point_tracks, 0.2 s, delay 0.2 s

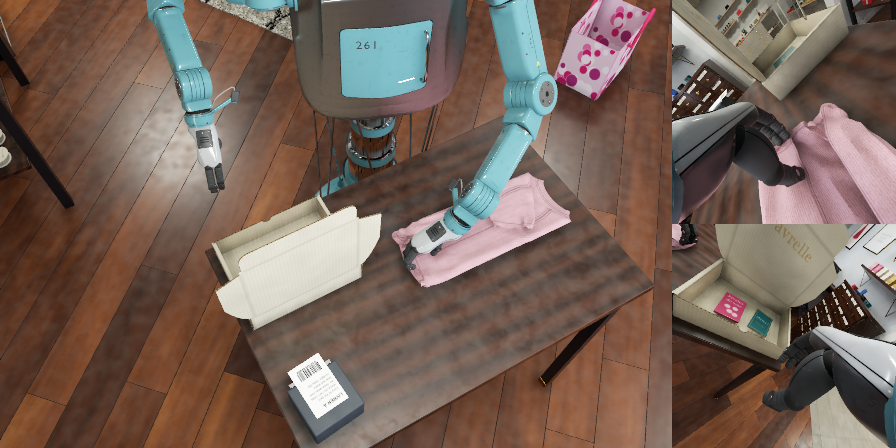R -278 -117 1465, 2 51 86, 13 85 -51, 50, tips 15 14 124, 21 79 125, 4 80 125. L 206 78 1480, -1 53 85, 89 -38 24, 48, tips 15 -15 125, 22 -78 126, 4 -78 126. Base. Camera 1334, -2 -52 -86
0: (207.5, 142.1, 1.362)
1: (217.0, 161.7, 1.483)
2: (218.1, 185.8, 1.448)
3: (0.015, 0.014, 0.124)
4: (0.021, 0.079, 0.125)
5: (0.004, 0.080, 0.125)
10: (428.0, 229.7, 1.379)
11: (433.4, 250.3, 1.489)
12: (409.1, 261.4, 1.472)
13: (0.015, -0.015, 0.125)
14: (0.022, -0.078, 0.126)
15: (0.004, -0.078, 0.126)
base: (0.000, 0.000, 0.000)

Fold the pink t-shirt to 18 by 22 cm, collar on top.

0: (207.5, 142.1, 1.362)
1: (217.0, 161.6, 1.483)
2: (218.1, 185.8, 1.448)
10: (427.9, 230.6, 1.382)
11: (433.7, 251.0, 1.492)
12: (408.7, 262.3, 1.476)
14: (0.021, -0.079, 0.126)
